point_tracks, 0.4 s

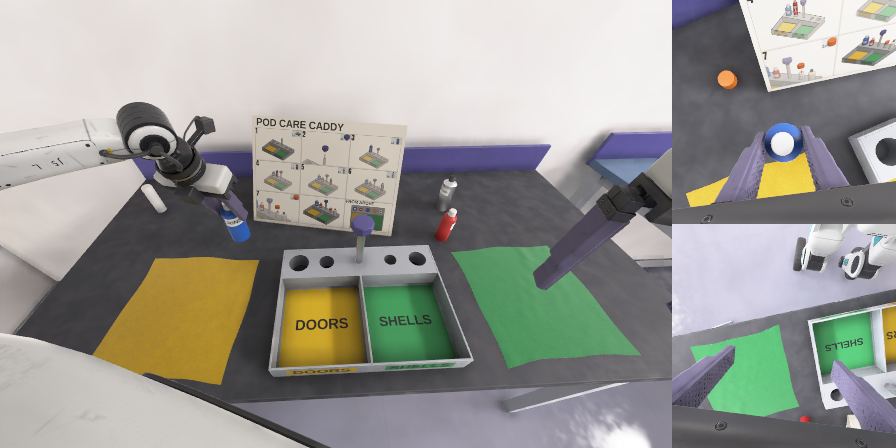R 324 80 284, 0 69 72, -95 -22 21, 128. L -249 -27 582, 7 41 91, 98 15 -15, 45. Base. Head 18 46. Camera 538, 0 -69 -72
0: (731.9, 218.6, 0.198)
1: (691.7, 309.9, 0.268)
2: (540.0, 274.4, 0.300)
10: (202.6, 184.3, 0.473)
11: (243.5, 213.9, 0.578)
12: (218.7, 209.9, 0.587)
base: (0.000, 0.000, 0.000)
head: (0.313, 0.803)

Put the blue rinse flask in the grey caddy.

0: (733.0, 218.6, 0.198)
1: (692.2, 310.0, 0.268)
2: (540.4, 274.4, 0.300)
10: (240.6, 193.6, 0.432)
11: (275.4, 223.7, 0.536)
12: (252.0, 219.8, 0.545)
